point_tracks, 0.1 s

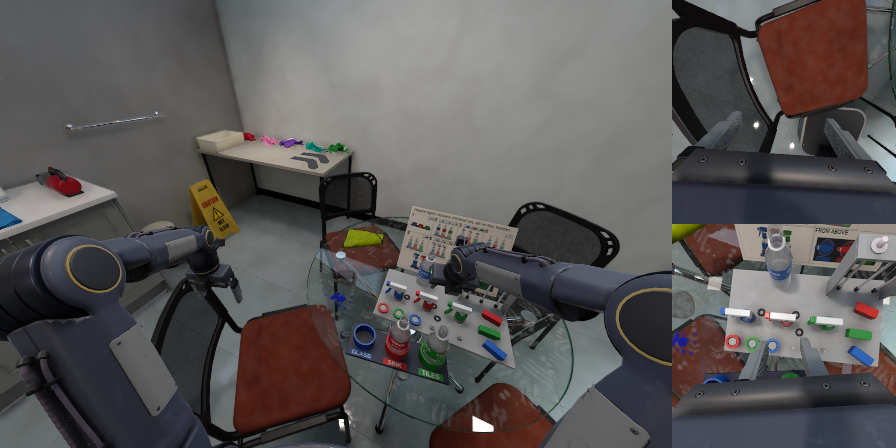R 323 189 681, 11 50 86, 97 14 -20, 42. L -355 222 688, 0 82 57, 99 8 -11, 110. Base. Camera 759, 0 -82 -57
0: (455.1, 273.2, 0.578)
1: (430.3, 283.2, 0.688)
2: (452.0, 287.2, 0.675)
10: (206.7, 267.7, 0.619)
11: (239.5, 297.6, 0.681)
12: (199.9, 293.0, 0.695)
base: (0.000, 0.000, 0.000)

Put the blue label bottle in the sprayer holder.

0: (452.1, 259.2, 0.616)
1: (429.2, 270.4, 0.726)
2: (449.7, 274.2, 0.713)
